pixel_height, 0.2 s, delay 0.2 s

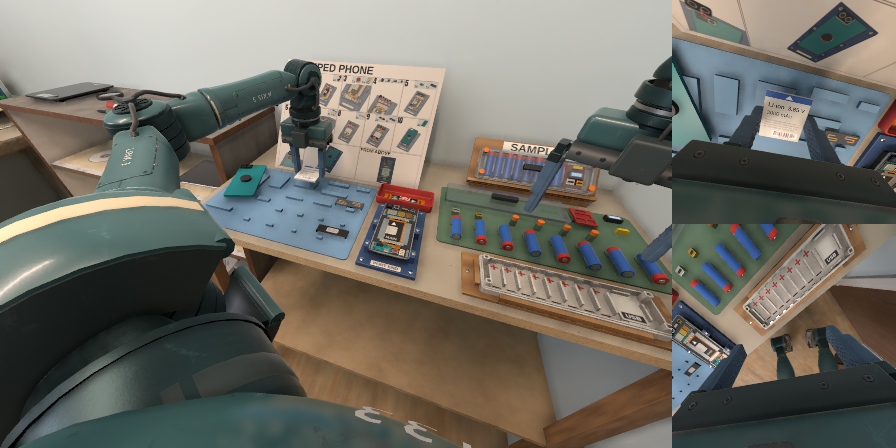R 309 204 244, 0 100 0, 67 0 -74, 110. L -67 321 596, 0 100 1, 94 0 -33, 57. Base. Head 48 40. Camera 379, 0 64 77, 100 0 0

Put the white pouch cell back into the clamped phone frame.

R587222175 L336181066500500500494 B500500500
